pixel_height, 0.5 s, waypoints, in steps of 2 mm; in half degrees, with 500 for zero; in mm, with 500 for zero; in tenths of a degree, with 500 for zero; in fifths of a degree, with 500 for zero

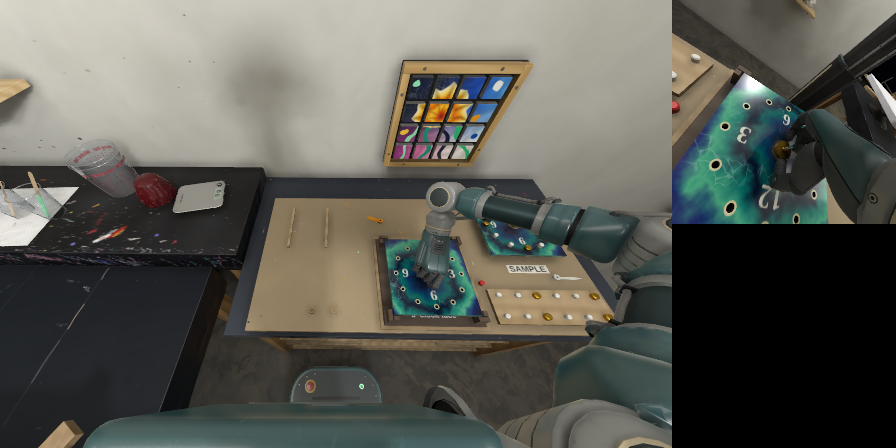R 251 584 254, -2 100 0, -17 0 -99, 18, tips 17 24 106, 17 70 108, 6 44 74, -10 40 66, -21 39 60. Base. Head 0 54. Camera 1440, 0 81 59, 100 0 0

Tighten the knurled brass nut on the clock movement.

R427273428501412498499t500500500i500500500m500500500r500500500l500500500 E500500
